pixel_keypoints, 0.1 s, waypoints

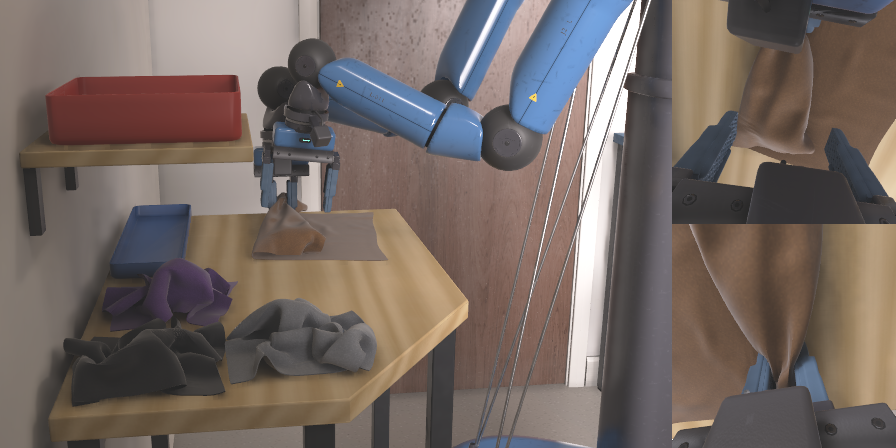R -95 -14 1491, 1 98 18, -99 3 -12, 23. L -65 -38 1369, -13 94 33, 98 8 15, 91. Base. Camera 402, 0 -96 -27

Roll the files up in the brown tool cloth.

R443387500457487500436488500 L462359499493467499425464500 B500501500
